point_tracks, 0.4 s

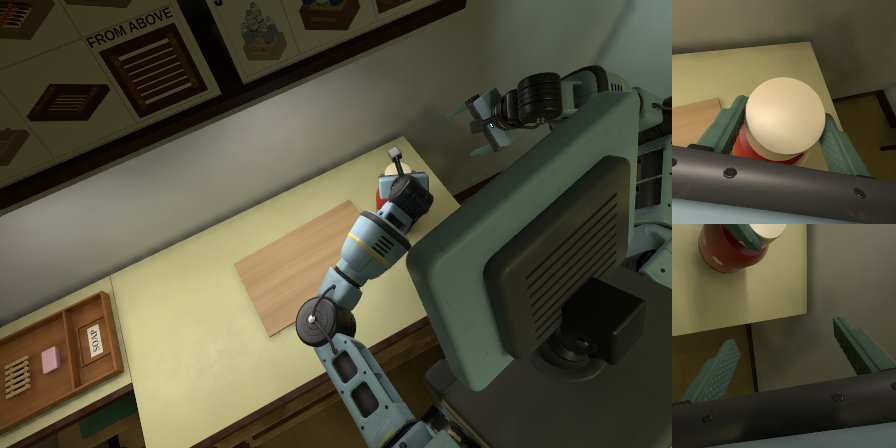R 297 -209 871, -32 7 95, -58 -80 -13, 94. L 160 -122 976, 3 -33 94, 99 -9 -7, 69. Base. Camera 1853, -10 -47 -87
0: (502.1, 114.6, 0.758)
1: (477.0, 152.9, 0.879)
2: (450.6, 111.5, 0.864)
10: (403.6, 187.0, 0.863)
11: (414.5, 173.9, 0.973)
12: (379.9, 177.5, 0.979)
base: (0.000, 0.000, 0.000)

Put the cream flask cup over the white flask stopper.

0: (502.4, 114.8, 0.757)
1: (484.0, 140.7, 0.887)
2: (443.4, 123.7, 0.854)
10: (403.1, 190.6, 0.875)
11: (412.1, 177.5, 0.985)
12: (381.5, 180.6, 0.990)
